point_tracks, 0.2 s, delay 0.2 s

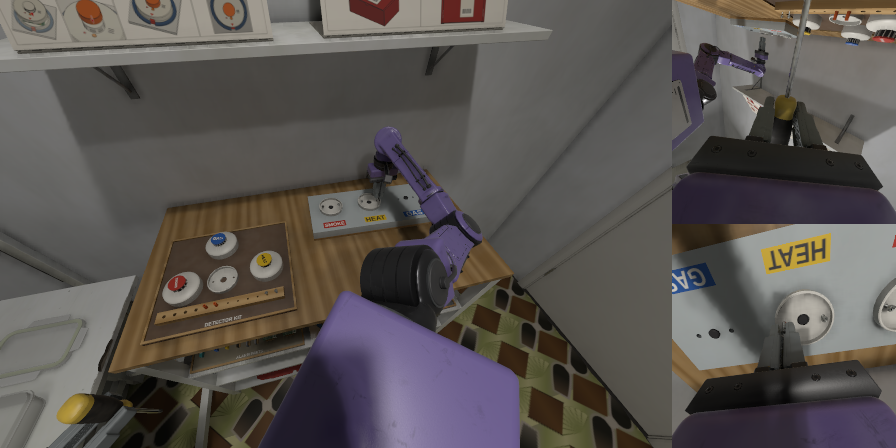R 157 -115 838, 0 65 76, -98 14 -12, 8. L -344 289 349, 46 -63 62, -89 -34 30, 29. Base. Head -62 49. Camera 647, 0 -66 -76
0: (382.2, 165.0, 0.747)
1: (380.6, 191.8, 0.840)
2: (373.5, 192.8, 0.836)
10: (8.9, 521.5, 0.274)
11: (105.1, 399.6, 0.356)
12: (123.5, 418.1, 0.342)
base: (0.000, 0.000, 0.000)
head: (-1.091, 0.856)

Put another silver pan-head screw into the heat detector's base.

0: (382.0, 166.4, 0.752)
1: (379.5, 193.0, 0.844)
2: (374.4, 193.7, 0.841)
10: (8.7, 521.8, 0.274)
11: (110.2, 405.0, 0.352)
12: (117.8, 412.7, 0.346)
